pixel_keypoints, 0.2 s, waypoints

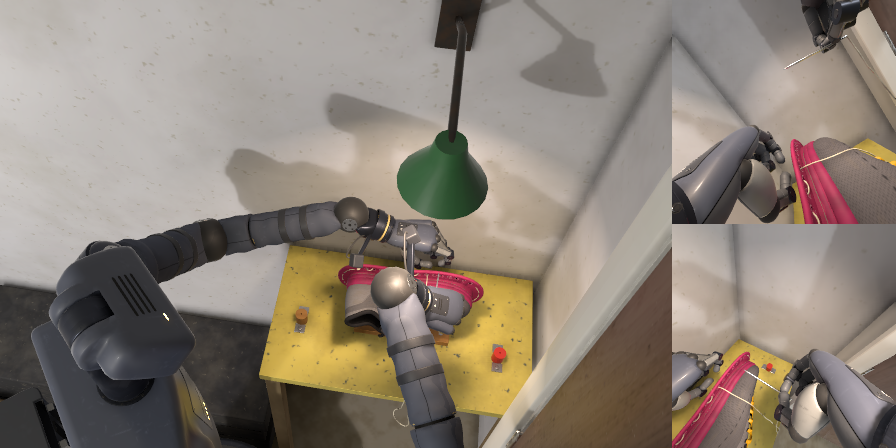R 185 155 1295, -6 23 97, 98 18 2, 0, tips 18 39 106, 19 51 108, 7 45 63, -10 43 56, -22 41 51. L 215 89 1460, 52 59 62, -83 18 52, 5, tips 17 -33 106, 18 -61 108, 6 -43 75, -10 -40 66, -21 -39 60. Base. Camera 1487, 1 -55 -83

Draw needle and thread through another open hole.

R609606545590627538601630538t502514490i502491495r500500500l501499501 L575512500593562501606560499t501501500i499500500m500500501r500500500l500500500 B500500500
